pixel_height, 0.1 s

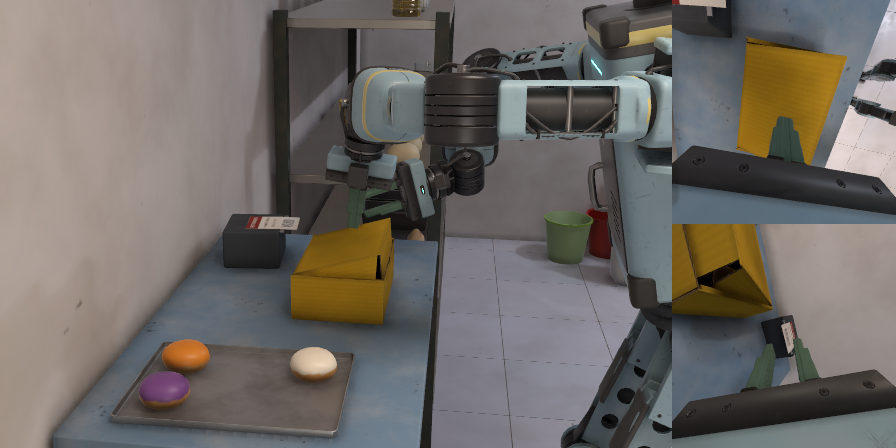R 63 468 1555, -94 25 -21, -26 -96 4, 27. L 33 443 1374, -11 99 12, 98 13 -17, 0. Base. Camera 589, 0 31 95, 100 0 0

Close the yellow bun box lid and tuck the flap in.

R342205114502503507500 L362222140490496490501 B500500500
